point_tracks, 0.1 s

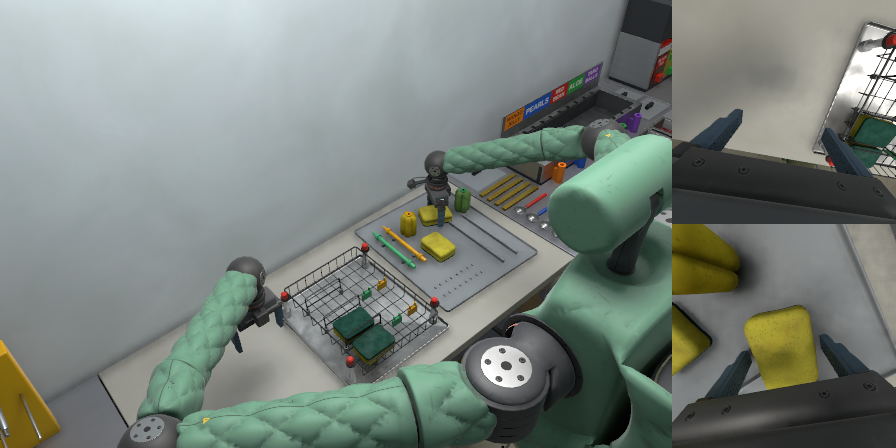R 342 -36 2058, 7 75 65, -20 -63 75, 96. L -189 273 1478, 6 75 66, 78 -44 43, 110. Base. Camera 2171, -6 -75 -66
0: (435.9, 185.0, 1.979)
1: (440.0, 223.3, 2.014)
2: (429.0, 202.5, 2.101)
10: (250.8, 300.8, 1.399)
11: (280.1, 319.7, 1.506)
12: (235.9, 347.2, 1.450)
base: (0.000, 0.000, 0.000)

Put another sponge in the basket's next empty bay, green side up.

0: (435.8, 184.9, 1.978)
1: (438.0, 219.7, 2.028)
2: (430.6, 205.7, 2.086)
10: (250.8, 300.9, 1.399)
11: (280.1, 319.7, 1.506)
12: (235.9, 347.3, 1.450)
